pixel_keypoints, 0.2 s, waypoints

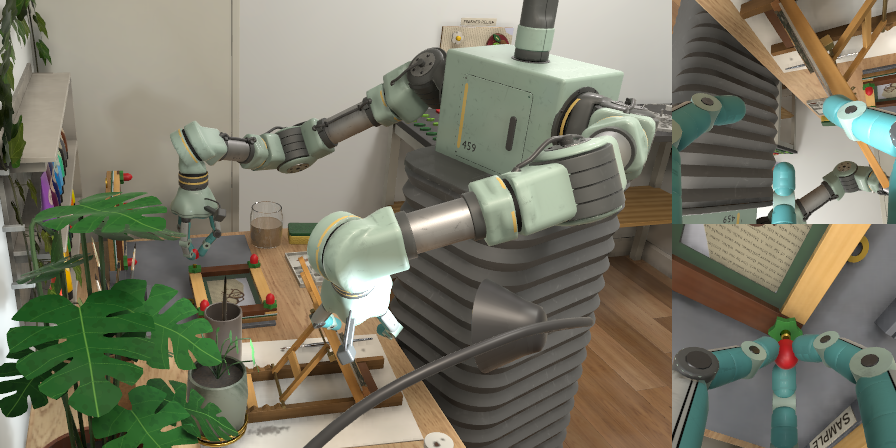R -301 57 1465, -7 91 41, -96 5 -27, 11, tips 0 -12 146, 13 8 146, -11 7 146. L 36 128 995, 9 41 91, -93 37 -8, 61, tips 0 39 147, 33 -19 146, -33 -19 146. Base. Camera 763, 6 -91 -42

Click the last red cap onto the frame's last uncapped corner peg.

R359467503368544504351545502t500523485i471482476m529483476 L519590500497646500551614500t500500500i500500500m500499500 B500500500
